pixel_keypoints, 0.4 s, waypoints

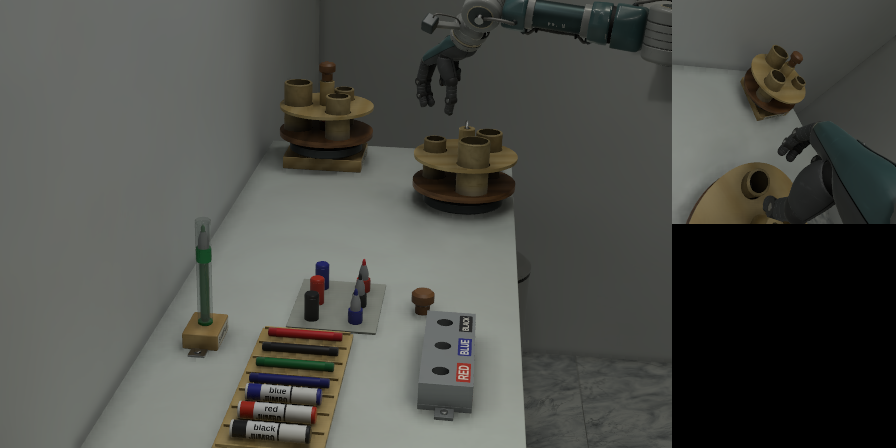R 189 -224 2074, -1 94 35, -50 -31 81, 52, tips 15 13 125, 23 80 126, 7 80 126, -10 40 66, -21 39 60. Base. Camera 723, 2 -93 -36

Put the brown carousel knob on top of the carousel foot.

R603223500613326498587312502t500480500i495520500m499468469r500500499l500500500 B500500500
